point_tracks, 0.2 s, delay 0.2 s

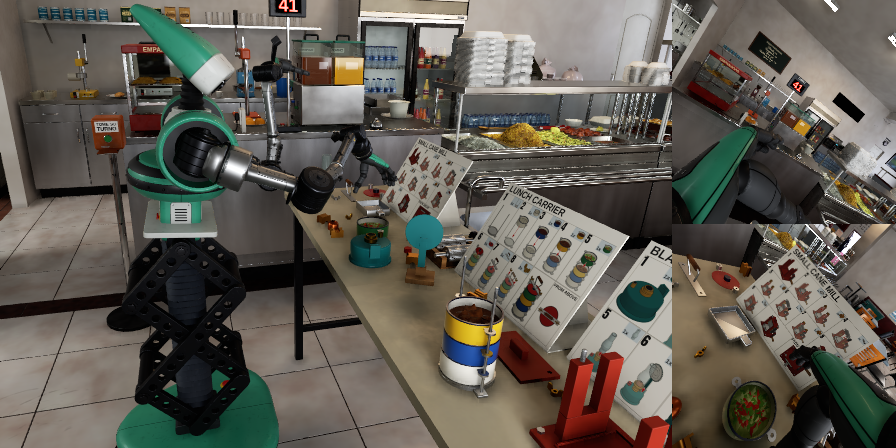R 118 -119 1682, -1 94 35, 75 -22 62, 96, tips 15 -26 114, 21 120 115, 4 121 116, -12 122 112, -28 118 92. L -138 -551 1788, 75 -5 66, 60 48 -64, 96, tips 15 12 123, 21 -106 124, 4 -106 125, -13 -107 122, -28 -104 102. Base. Camera 646, 2 -94 -35
0: (371.9, 151.8, 1.640)
1: (357.9, 190.5, 1.646)
2: (382.6, 184.2, 1.718)
3: (0.015, -0.026, 0.114)
4: (0.021, 0.120, 0.115)
5: (0.004, 0.121, 0.116)
6: (-0.012, 0.122, 0.112)
7: (-0.028, 0.118, 0.092)
10: (267.8, 62.1, 1.709)
11: (305.3, 72.2, 1.751)
12: (287.4, 62.9, 1.826)
13: (0.015, 0.012, 0.123)
14: (0.021, -0.106, 0.124)
15: (0.004, -0.106, 0.125)
16: (-0.013, -0.107, 0.122)
17: (-0.028, -0.104, 0.102)
base: (0.000, 0.000, 0.000)

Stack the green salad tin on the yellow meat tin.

0: (371.9, 164.9, 1.657)
1: (358.0, 203.1, 1.663)
2: (382.5, 196.4, 1.735)
3: (0.015, -0.028, 0.115)
7: (-0.028, 0.118, 0.091)
10: (267.8, 62.1, 1.709)
11: (305.3, 72.3, 1.751)
12: (287.4, 62.9, 1.826)
